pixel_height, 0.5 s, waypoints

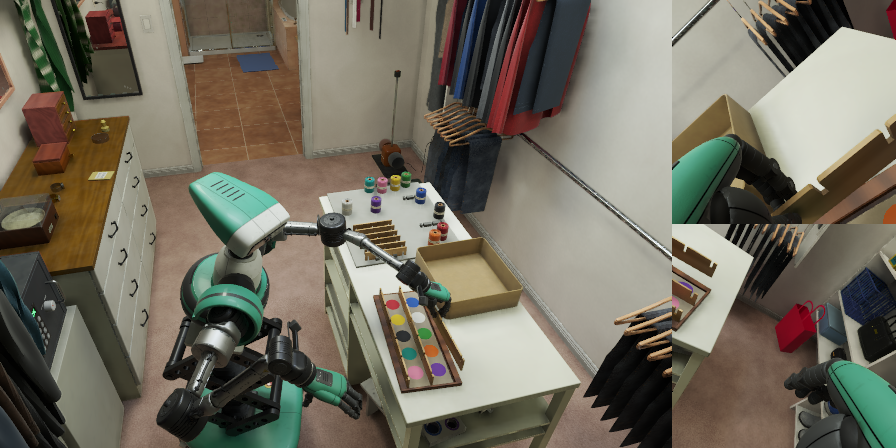R -10 1009 644, 0 100 0, 100 0 -2, 96, tips 15 -12 123, 21 106 124, 4 106 125, -13 107 122, -28 104 102. L 338 1190 1089, 5 100 1, -99 5 -16, 0, tips 15 -39 125, 23 -55 125, 7 -53 126, -11 -43 56, -22 -42 51. Base. Camera 1293, 0 60 80, 100 0 0

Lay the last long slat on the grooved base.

R330402285 L435320072500501499499t500485495i499506497m499509495r500500500l501501500 B500500500
